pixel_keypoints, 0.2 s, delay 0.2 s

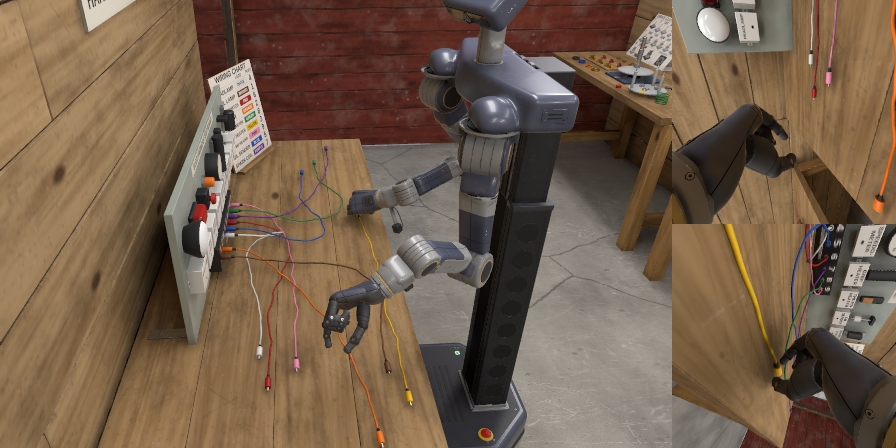R 74 -39 1788, -11 15 98, -99 8 -12, 12, tips 15 27 124, 15 66 126, 7 44 74, -9 40 66, -21 39 59. L 5 239 1071, -28 92 -27, 93 19 -31, 13, tips 15 -27 124, 15 -67 125, 7 -44 74, -10 -40 66, -21 -39 60. Base. Camera 1733, 0 -85 -52

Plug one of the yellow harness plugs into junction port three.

R527472501525482501517482501t500502500i500498500r500500500l500500500 L518592500510681499493673501t501501501i500500500m500500499r500500499l500500500
